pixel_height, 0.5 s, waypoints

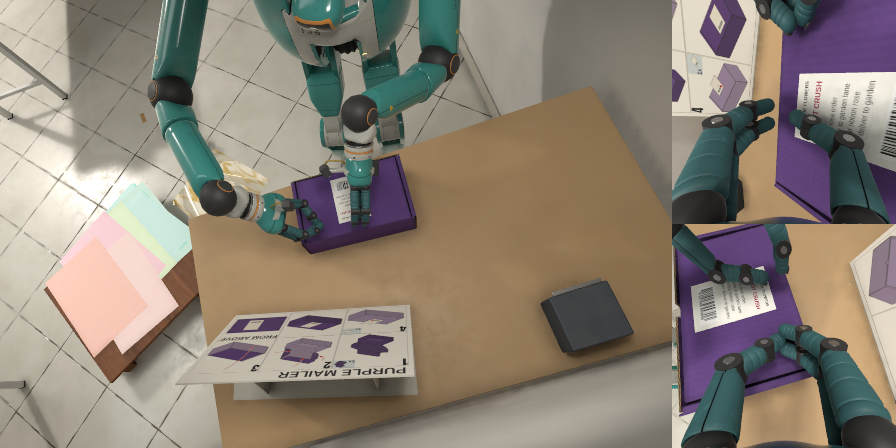R -216 915 315, 67 74 -3, -4 -1 -100, 0, tips 0 -7 145, 12 2 146, -12 2 145. L -117 914 329, -12 76 -64, -16 62 77, 15, tips 0 14 144, 12 -18 147, -12 -18 147. Base. Camera 1022, -17 93 32, 98 18 0

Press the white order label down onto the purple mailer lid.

R314224100501500501500t500501500i500499499m500501501 L352192102501500500518t500519505i500500499m500500500 B500500500
